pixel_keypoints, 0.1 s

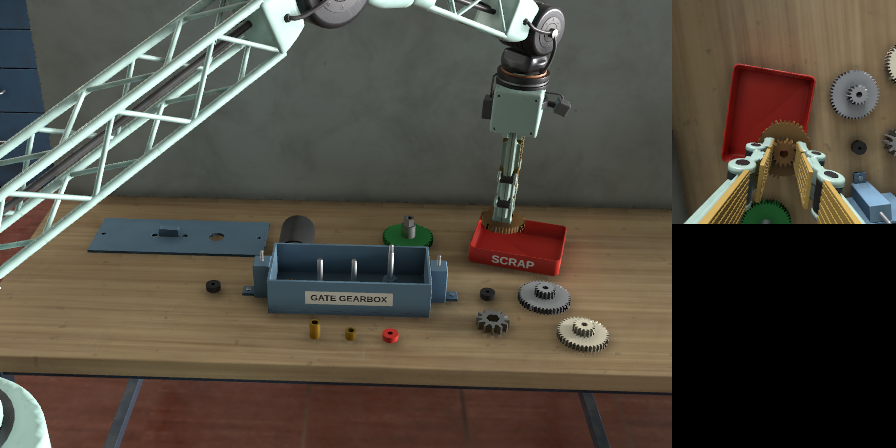R 314 -35 1608, -3 87 48, -29 46 -84, 29. Base. Camera 884, 1 -87 -50

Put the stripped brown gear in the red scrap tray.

R684397512678476511676491515 B500500500
